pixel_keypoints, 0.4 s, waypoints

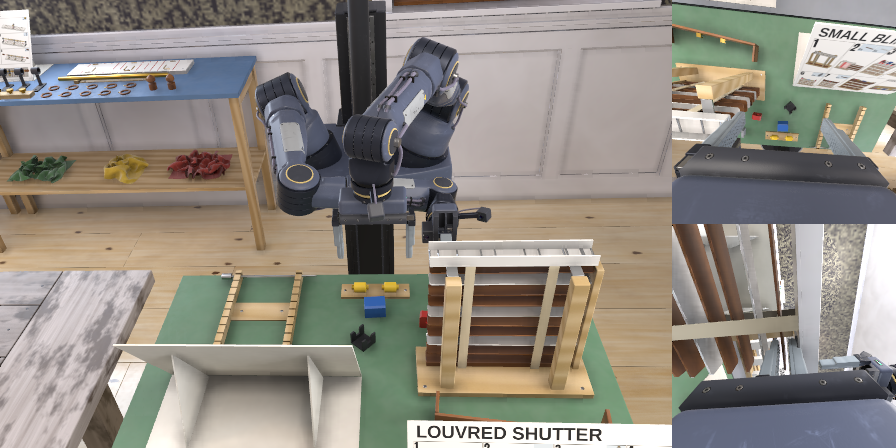R 214 74 1130, -7 60 -80, -7 -80 -60, 12. L 69 46 1051, 7 80 59, -100 1 9, 110. Base. Camera 1019, -7 -80 -59

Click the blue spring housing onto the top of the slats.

R582474536587546551586518538 L535455510512539507563539510 B500500500
